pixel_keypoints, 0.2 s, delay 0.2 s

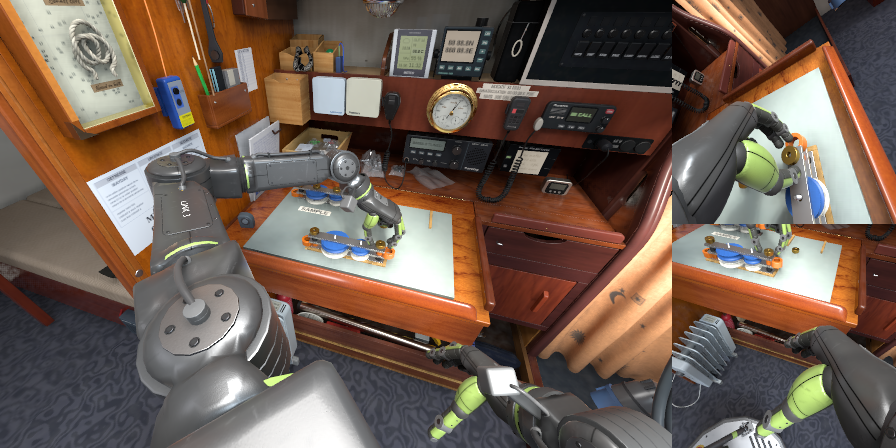R 154 258 418, -51 64 57, 29 -50 82, 96, tips 15 -12 123, 21 106 124, 4 106 125, -13 107 122, -28 104 102. L 112 44 668, -1 78 63, -100 -4 4, 32, tips 15 -23 124, 24 -70 125, 6 -70 125, -10 -41 61, -22 -40 55. Base. Head 59 38. Camera 526, 0 -78 -62

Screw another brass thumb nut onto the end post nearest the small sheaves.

R664705500 L550466501536530486551521514t500500500i500501500m500500500r500500503l500500503 B500500500
